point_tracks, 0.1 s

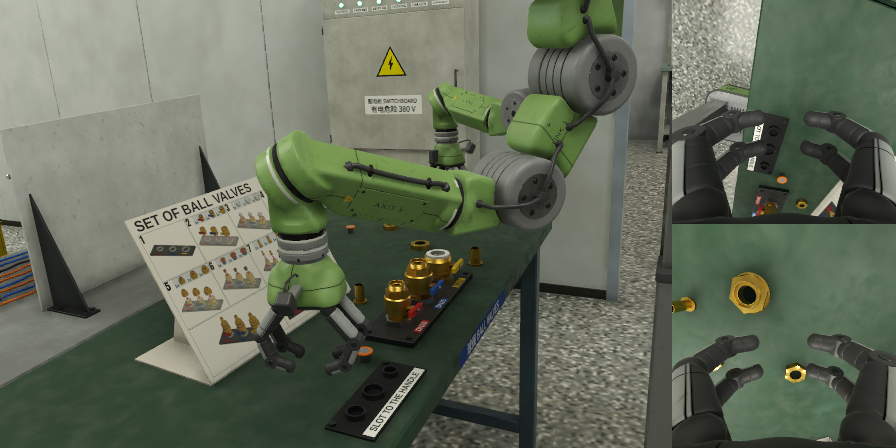R 291 -65 1627, 8 96 28, 51 20 -83, 47, tips 19 -32 130, 18 31 131, -18 32 131, -18 -32 131. L -26 180 791, 8 95 29, -96 -1 27, 37, tips 19 27 130, 18 -26 131, -18 -26 130, -18 26 131. Base. Camera 532, -8 -95 -29
0: (445.8, 152.3, 1.594)
1: (438.7, 195.9, 1.655)
2: (455.8, 200.2, 1.599)
3: (0.019, -0.032, 0.130)
4: (0.018, 0.031, 0.131)
5: (-0.018, 0.032, 0.131)
6: (-0.018, -0.032, 0.131)
10: (305.3, 277.5, 0.755)
11: (292.7, 364.1, 0.798)
12: (335.7, 367.2, 0.783)
13: (0.019, 0.027, 0.130)
14: (0.018, -0.026, 0.131)
15: (-0.018, -0.026, 0.130)
16: (-0.018, 0.026, 0.131)
base: (0.000, 0.000, 0.000)

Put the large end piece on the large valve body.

0: (448.6, 153.9, 1.649)
1: (440.9, 196.2, 1.710)
2: (459.5, 199.9, 1.657)
3: (0.019, -0.032, 0.131)
5: (-0.018, 0.031, 0.131)
6: (-0.018, -0.031, 0.131)
10: (305.3, 277.3, 0.756)
11: (292.8, 364.0, 0.799)
12: (335.8, 367.1, 0.783)
13: (0.019, 0.026, 0.130)
14: (0.018, -0.027, 0.131)
